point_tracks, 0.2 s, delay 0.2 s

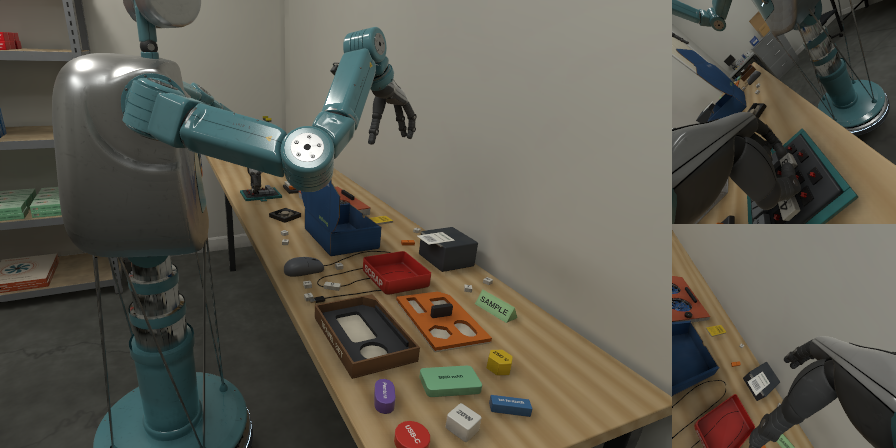R 126 -207 1030, -1 92 40, 76 -26 60, 96, tips 15 -12 123, 21 106 124, 4 106 125. L -318 -130 1717, -4 94 34, -36 -34 87, 6, tips 18 -32 107, 18 -61 108, 7 -45 63. Base. Camera 1358, 3 -93 -38
0: (391.6, 81.5, 0.982)
1: (371.2, 138.3, 0.995)
2: (404.9, 131.7, 1.065)
3: (0.015, -0.012, 0.123)
4: (0.021, 0.106, 0.124)
5: (0.004, 0.106, 0.125)
10: (253.2, 159.6, 1.676)
11: (253.1, 189.0, 1.728)
12: (254.4, 190.8, 1.705)
13: (0.018, -0.032, 0.107)
14: (0.018, -0.061, 0.108)
15: (0.007, -0.045, 0.063)
base: (0.000, 0.000, 0.000)

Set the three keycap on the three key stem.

0: (391.6, 81.6, 0.983)
1: (371.2, 138.4, 0.996)
2: (404.9, 131.8, 1.065)
10: (253.2, 159.0, 1.675)
11: (253.1, 188.3, 1.730)
12: (254.6, 190.4, 1.702)
13: (0.018, -0.029, 0.107)
14: (0.018, -0.065, 0.108)
15: (0.007, -0.044, 0.065)
